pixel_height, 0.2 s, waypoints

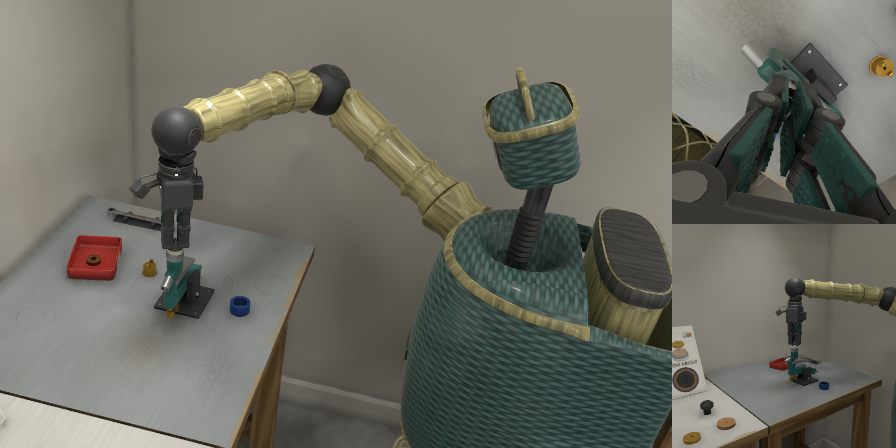R -207 831 1190, 0 100 0, -28 0 96, 6. Camera 1033, 7 54 84, 99 -13 0

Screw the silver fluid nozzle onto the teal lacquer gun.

R175237201501553500494
